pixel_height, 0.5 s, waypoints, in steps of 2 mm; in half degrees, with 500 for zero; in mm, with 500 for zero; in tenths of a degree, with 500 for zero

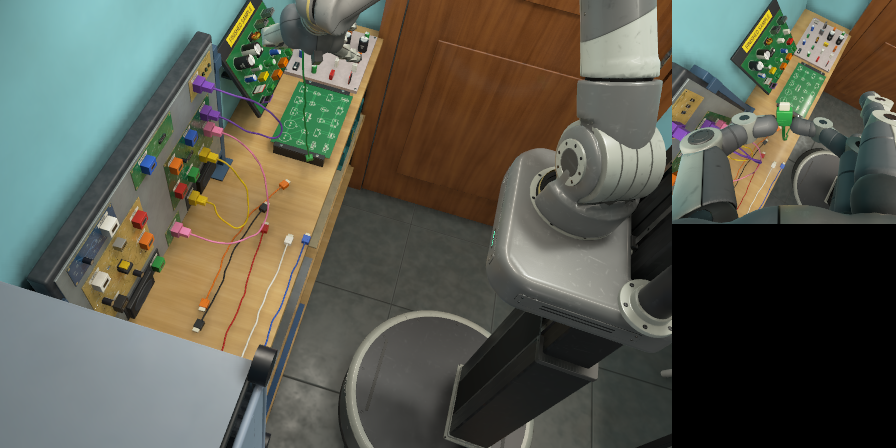R 14 689 875, -12 78 61, 98 0 19, 13, tips 0 -19 157, 30 100 174, 0 17 160, -30 105 172. Base. Camera 1946, 10 83 56, 99 -11 0

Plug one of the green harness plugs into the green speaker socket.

R319051630506490501487t500504498i500500500m500493497r500502498 B500500500
